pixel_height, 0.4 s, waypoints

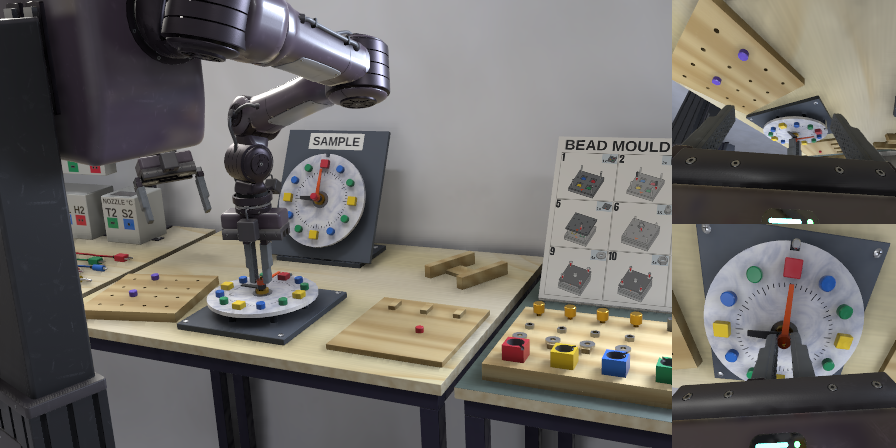R -171 499 1457, 0 100 0, 96 -1 -27, 14. L -349 427 1680, 26 84 -48, 88 0 48, 110. Base. Camera 571, -2 27 96, 100 7 0

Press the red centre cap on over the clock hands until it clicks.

R260275071500500500512 L177210144 B501500500
